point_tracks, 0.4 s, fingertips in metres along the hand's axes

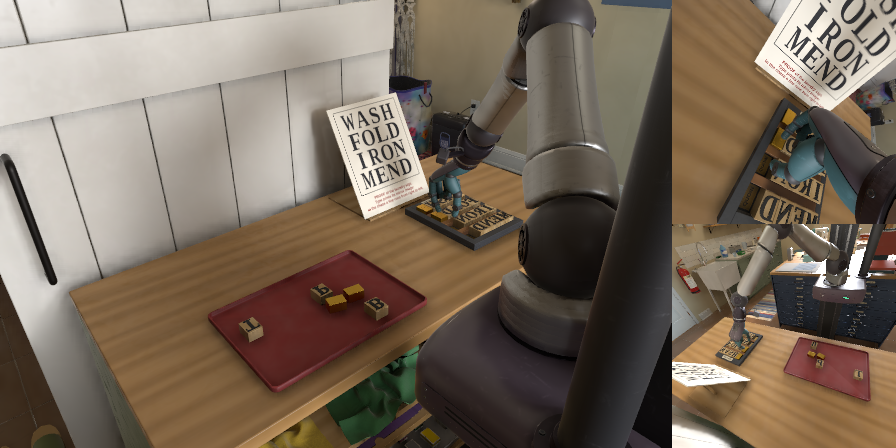R 267 -35 1231, 15 91 38, -57 -24 79, 23, tips 16 20 124, 15 73 125, 6 43 73, -10 41 62, -21 39 57. Base. Camera 636, -3 -87 -49
0: (442.0, 161.0, 1.185)
1: (452.1, 210.5, 1.214)
2: (438.9, 206.7, 1.248)
3 thumb: (0.016, 0.020, 0.124)
4 index: (0.015, 0.073, 0.125)
5 middle: (0.006, 0.043, 0.073)
6 ring: (-0.010, 0.041, 0.062)
7 little: (-0.021, 0.039, 0.057)
base: (0.000, 0.000, 0.000)

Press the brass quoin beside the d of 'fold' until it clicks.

0: (441.4, 167.3, 1.193)
1: (452.1, 216.3, 1.220)
2: (439.0, 212.6, 1.254)
4 index: (0.015, 0.074, 0.125)
5 middle: (0.006, 0.043, 0.074)
6 ring: (-0.010, 0.041, 0.065)
7 little: (-0.021, 0.039, 0.060)
